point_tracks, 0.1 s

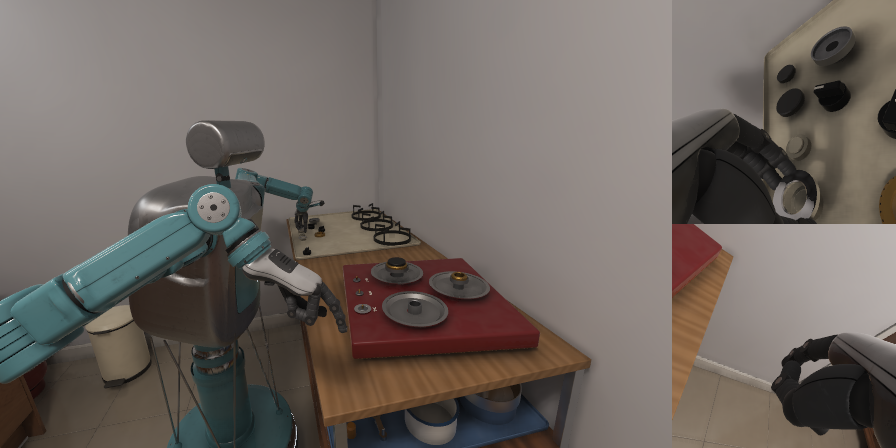R -54 165 490, 5 96 29, 97 2 -24, 0, tips 32 78 95, 29 110 121, 5 40 64. L -174 25 1633, 5 95 30, 50 23 -83, 39, tips 15 -19 124, 21 -73 125, 4 -72 125. Base. Camera 529, -5 -96 -29
0: (293.3, 257.4, 0.455)
1: (294.4, 327.4, 0.492)
2: (306.4, 328.6, 0.487)
3: (0.032, 0.078, 0.095)
4: (0.029, 0.110, 0.121)
5: (0.005, 0.040, 0.064)
10: (299.7, 205.5, 1.598)
11: (304.0, 229.1, 1.608)
12: (299.4, 226.4, 1.658)
13: (0.015, -0.019, 0.124)
14: (0.021, -0.073, 0.125)
15: (0.004, -0.072, 0.125)
base: (0.000, 0.000, 0.000)

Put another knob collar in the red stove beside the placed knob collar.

0: (293.3, 257.5, 0.455)
1: (294.5, 327.5, 0.492)
2: (306.5, 328.7, 0.487)
10: (305.6, 201.6, 1.568)
11: (308.9, 225.5, 1.583)
12: (305.9, 223.3, 1.622)
13: (0.016, -0.032, 0.122)
14: (0.021, -0.064, 0.123)
15: (0.004, -0.069, 0.124)
